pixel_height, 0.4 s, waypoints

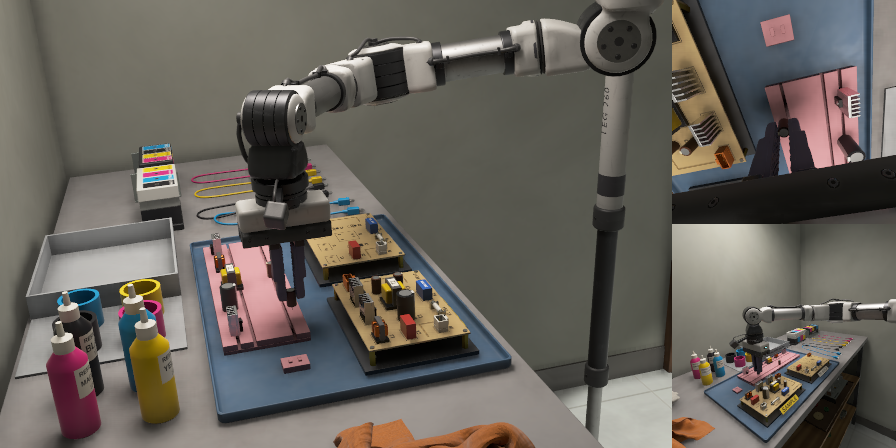R -89 430 909, -1 100 1, -97 0 -23, 12. Base. Camera 490, -3 36 93, 100 7 0

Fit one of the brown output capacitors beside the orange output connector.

R316223086500500500497 B500500500
